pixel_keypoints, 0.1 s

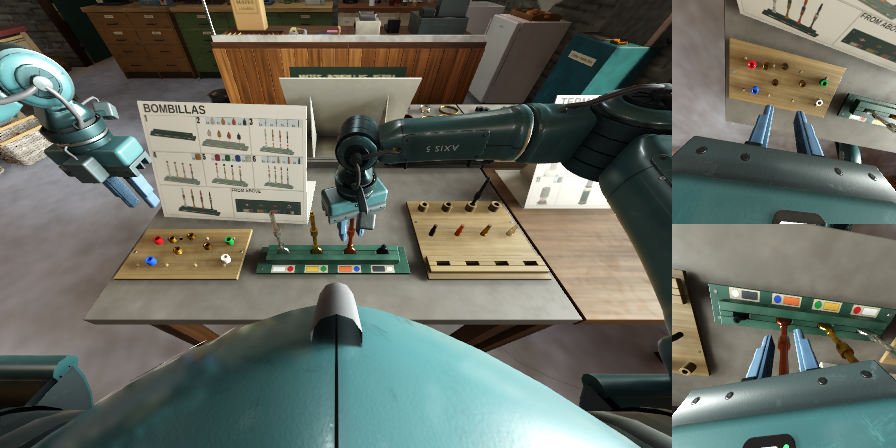R 33 17 484, 0 64 77, -94 27 -22, 28. L -377 -47 434, -1 64 77, 100 0 0, 30. Base. Head 0 50. Camera 492, 0 -64 -77

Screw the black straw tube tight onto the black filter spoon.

R517438470525499476504509476 L254378501319463501293463501 B500500500
